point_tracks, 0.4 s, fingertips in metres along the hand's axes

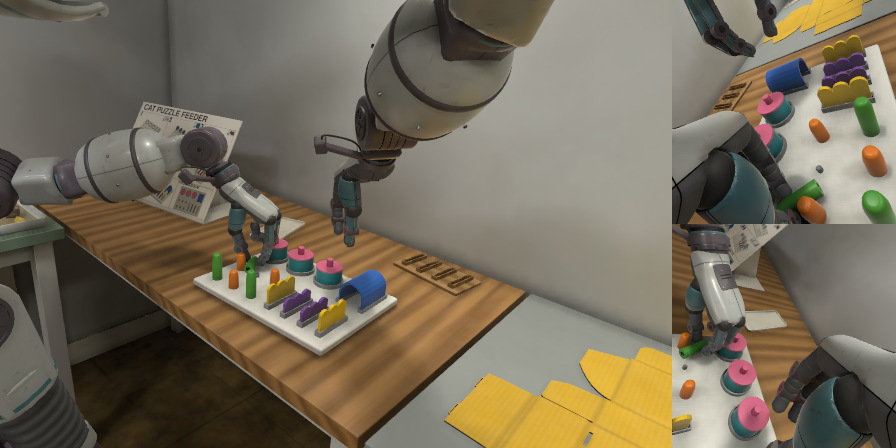R 21 12 876, -7 93 36, -16 -37 92, 31, tips 22 33 154, 34 83 155, 9 84 155. L -176 69 1009, -8 93 36, -99 -12 8, 4, tips 22 -40 153, 24 -73 155, 9 -55 83. Base. Camera 473, 8 -93 -35
0: (351.8, 167.4, 0.833)
1: (348.8, 234.8, 0.853)
2: (344.0, 224.6, 0.900)
3 thumb: (0.022, 0.033, 0.154)
4 index: (0.034, 0.083, 0.155)
5 middle: (0.009, 0.084, 0.155)
10: (254.9, 202.5, 0.966)
11: (248.4, 254.4, 1.010)
12: (259.2, 255.7, 1.008)
13 thumb: (0.022, -0.040, 0.153)
14 index: (0.024, -0.073, 0.155)
15 middle: (0.009, -0.055, 0.083)
base: (0.000, 0.000, 0.000)

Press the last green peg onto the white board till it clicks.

0: (351.8, 167.3, 0.833)
1: (348.9, 234.8, 0.853)
2: (344.0, 224.5, 0.900)
10: (256.0, 188.1, 0.955)
11: (250.3, 241.2, 0.999)
12: (259.5, 242.4, 0.997)
13 thumb: (0.023, -0.049, 0.150)
14 index: (0.026, -0.062, 0.152)
15 middle: (0.009, -0.055, 0.079)
